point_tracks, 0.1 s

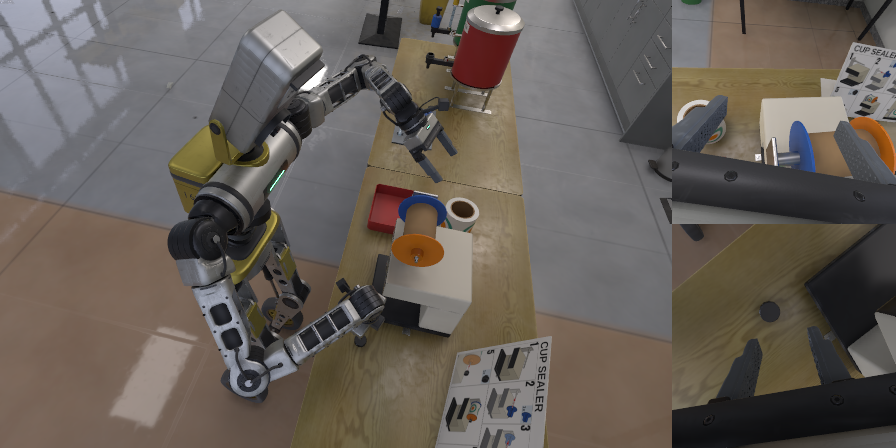R 77 260 1056, 5 43 90, 58 -75 32, 48. L 278 -154 1020, 64 72 28, -48 66 -58, 110. Base. Camera 1134, 5 -63 -77
0: (365.1, 310.8, 0.947)
1: (356.9, 331.7, 1.045)
2: (371.1, 310.5, 1.067)
10: (416.4, 126.2, 0.986)
11: (435.1, 177.9, 0.982)
12: (451.5, 149.0, 1.058)
base: (0.000, 0.000, 0.000)

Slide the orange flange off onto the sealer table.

0: (364.7, 309.7, 0.899)
1: (357.1, 322.8, 1.009)
2: (375.5, 303.3, 1.018)
10: (416.4, 126.1, 0.986)
11: (435.1, 177.9, 0.982)
12: (451.5, 148.9, 1.057)
